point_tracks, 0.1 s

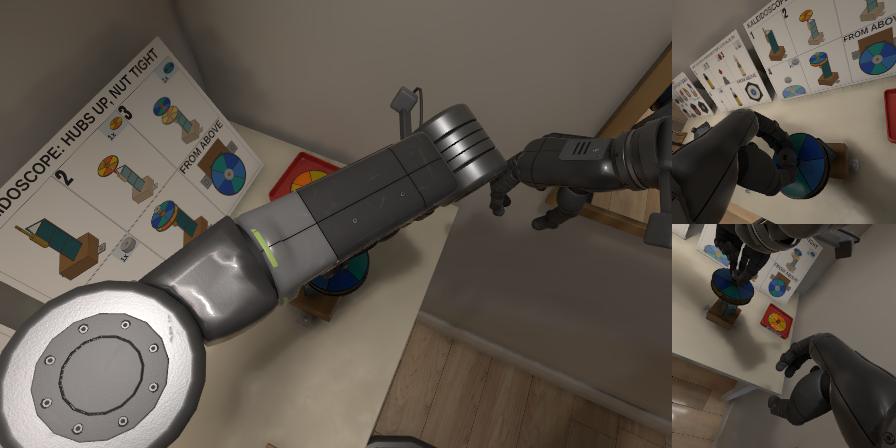R 236 -14 520, 1 49 87, -83 -49 28, 33, tips 15 23 124, 23 71 126, 6 70 125, -10 40 66, -22 39 60. L 0 34 537, 0 49 87, 99 -12 6, 19, tips 15 -31 124, 24 -66 126, 6 -65 126, -10 -40 65, -22 -39 59. Base. Camera 691, -1 -49 -87
0: (566.2, 151.2, 0.416)
1: (540.5, 221.9, 0.513)
2: (500.8, 201.9, 0.528)
3: (0.015, 0.023, 0.124)
4: (0.023, 0.071, 0.126)
5: (0.006, 0.070, 0.125)
6: (-0.010, 0.040, 0.066)
7: (-0.022, 0.039, 0.060)
10: (334.9, 199.9, 0.432)
11: (349.8, 247.4, 0.538)
12: (320.3, 251.0, 0.536)
13: (0.015, -0.031, 0.124)
14: (0.024, -0.066, 0.126)
15: (0.006, -0.065, 0.126)
16: (-0.010, -0.040, 0.065)
17: (-0.022, -0.039, 0.059)
base: (0.000, 0.000, 0.000)

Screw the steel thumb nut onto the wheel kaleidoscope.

0: (566.2, 151.4, 0.416)
1: (540.3, 222.1, 0.513)
2: (500.9, 202.2, 0.528)
4: (0.023, 0.072, 0.126)
10: (334.0, 200.4, 0.433)
11: (343.0, 251.7, 0.535)
12: (327.0, 247.0, 0.539)
13: (0.016, -0.042, 0.121)
14: (0.023, -0.058, 0.123)
15: (0.006, -0.058, 0.123)
16: (-0.010, -0.040, 0.063)
17: (-0.020, -0.039, 0.057)
